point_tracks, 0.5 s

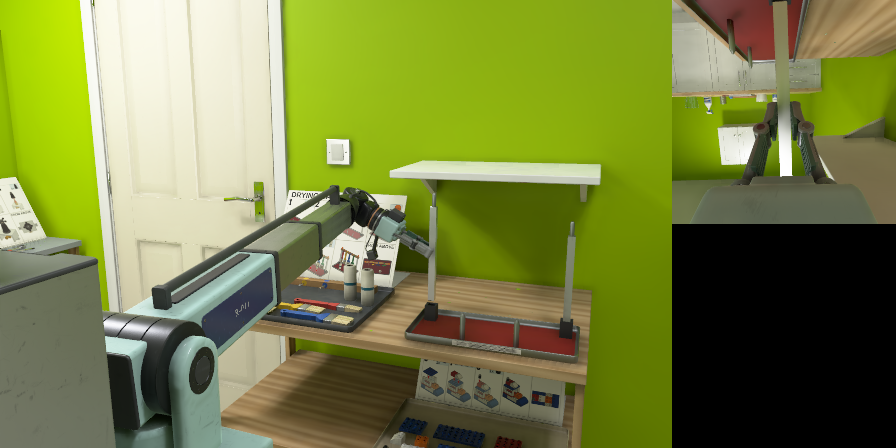R 229 64 1461, 82 51 -26, 40 -18 90, 15. Base. Camera 1337, -2 -98 -19
0: (385.9, 224.5, 1.493)
1: (424.7, 250.3, 1.445)
2: (428.3, 247.2, 1.477)
base: (0.000, 0.000, 0.000)

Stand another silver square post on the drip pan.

0: (385.1, 229.0, 1.494)
1: (424.7, 254.0, 1.454)
2: (426.8, 252.1, 1.472)
